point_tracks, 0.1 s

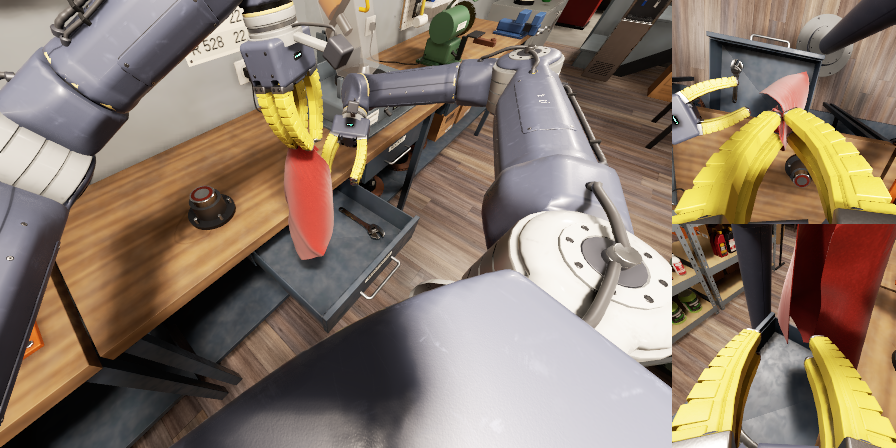R 9 -112 605, -23 96 -15, -97 -20 16, 54. L -53 -140 424, 16 66 73, -43 72 -55, 3. Camera 1477, 0 -61 -79
0: (349.1, 132.9, 0.624)
1: (353.3, 179.8, 0.600)
2: (324.0, 174.6, 0.611)
10: (282.0, 62.0, 0.336)
11: (301.0, 145.1, 0.418)
12: (307.5, 138.0, 0.430)

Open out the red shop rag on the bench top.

0: (342.0, 133.1, 0.623)
1: (349.3, 179.9, 0.599)
2: (319.7, 176.2, 0.608)
10: (282.6, 61.5, 0.336)
11: (300.1, 145.4, 0.417)
12: (308.0, 137.4, 0.431)
